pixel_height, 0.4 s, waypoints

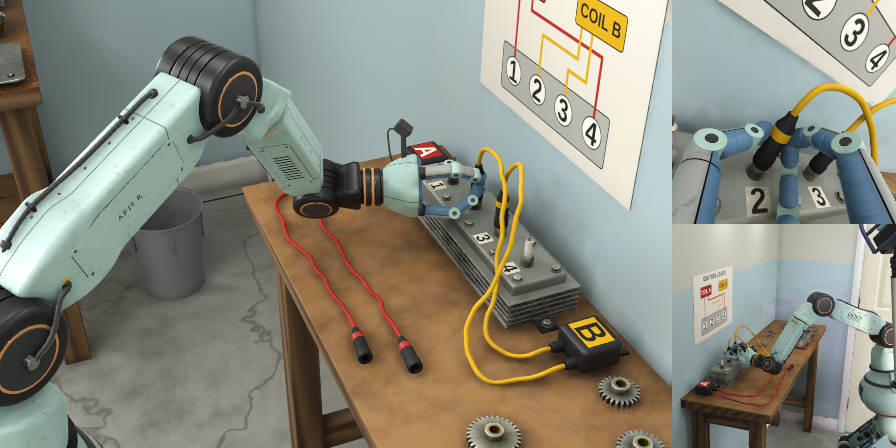R 196 745 1182, 100 0 -1, -1 0 -100, 9, tips 0 -20 145, 8 6 139, -1 7 138. Base. Camera 859, -2 57 82, 100 3 0

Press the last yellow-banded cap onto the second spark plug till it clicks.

R479185112498500502521t500536476i471482474m521481476 B500500500
